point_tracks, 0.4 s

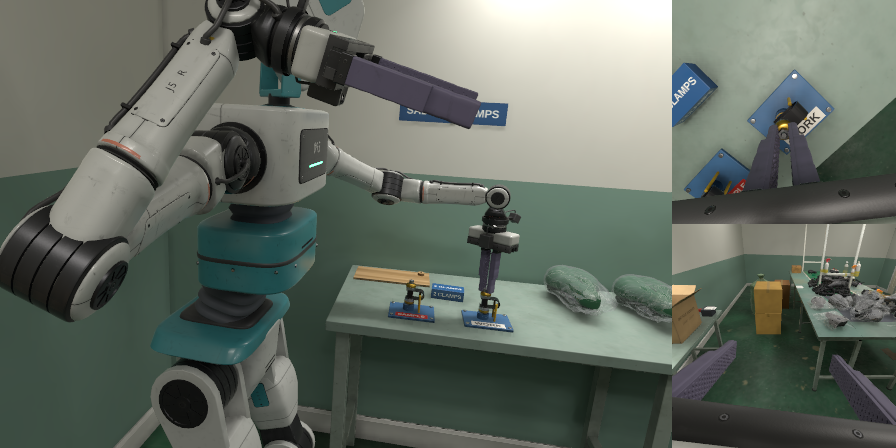R 130 -121 478, 92 38 -13, -26 31 -91, 128. L 423 178 1317, -5 97 22, 66 20 -72, 13. Base. Camera 1285, 5 -97 -22
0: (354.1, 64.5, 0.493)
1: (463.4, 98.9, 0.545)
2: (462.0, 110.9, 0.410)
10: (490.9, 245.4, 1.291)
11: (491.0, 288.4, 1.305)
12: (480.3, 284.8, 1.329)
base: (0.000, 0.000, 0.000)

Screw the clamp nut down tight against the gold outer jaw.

0: (354.3, 64.5, 0.493)
1: (463.6, 99.0, 0.545)
2: (462.2, 110.9, 0.410)
10: (490.9, 245.8, 1.291)
11: (493.2, 289.6, 1.299)
12: (478.1, 284.3, 1.336)
